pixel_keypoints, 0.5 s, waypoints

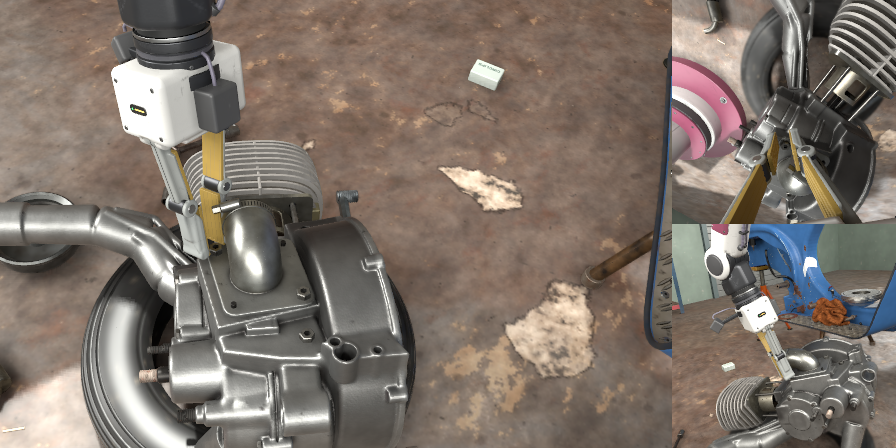R -127 8 674, 3 83 56, 57 -48 67, 18. Camera 871, 10 -60 -79

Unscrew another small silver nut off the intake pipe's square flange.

R344352491362527500375503493
